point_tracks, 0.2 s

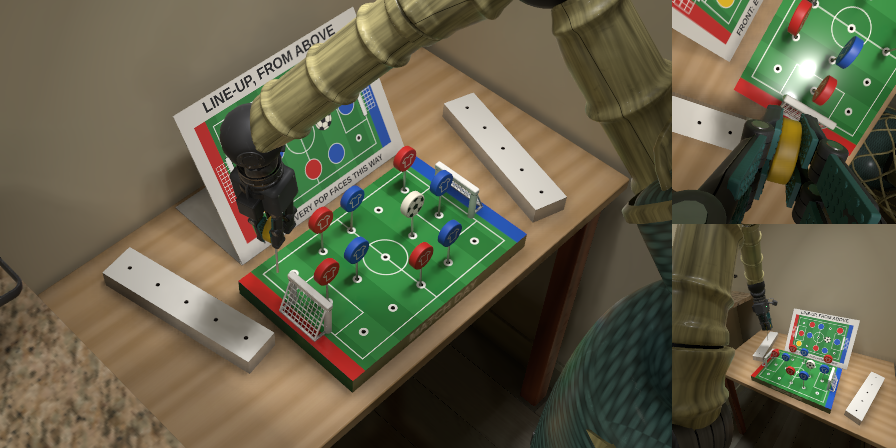R -92 4 1579, 8 53 85, 85 41 -34, 14. Camera 1462, 0 -65 -76
0: (263.1, 181.4, 1.477)
1: (265.0, 221.0, 1.585)
2: (283.8, 230.2, 1.573)

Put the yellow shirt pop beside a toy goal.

0: (296.4, 182.6, 1.462)
1: (298.5, 223.5, 1.569)
2: (315.4, 232.7, 1.557)
